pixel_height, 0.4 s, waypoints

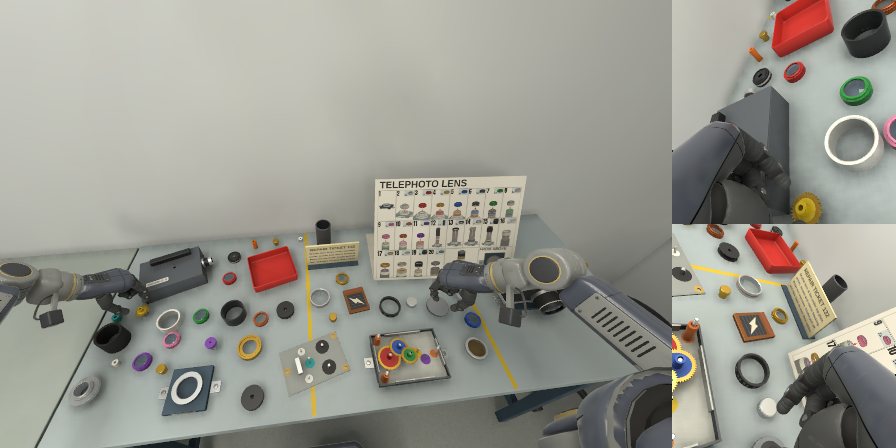R 253 568 313, 0 100 -1, -80 0 60, 13, tips 15 26 124, 15 68 125, 6 42 72, -10 40 66, -21 39 58. L -518 640 345, 1 100 0, -69 0 -72, 18, tips 15 -24 124, 15 -69 126, 6 -44 74, -10 -40 66, -21 -39 59. Base. Camera 700, 0 71 71, 100 0 0

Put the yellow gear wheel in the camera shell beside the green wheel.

R470266174501552499499t500500500i500499500m500502502r500500500l500500502 L135304055501503501501t500500500i500500500m500500500r500500499l499500500 B500500500
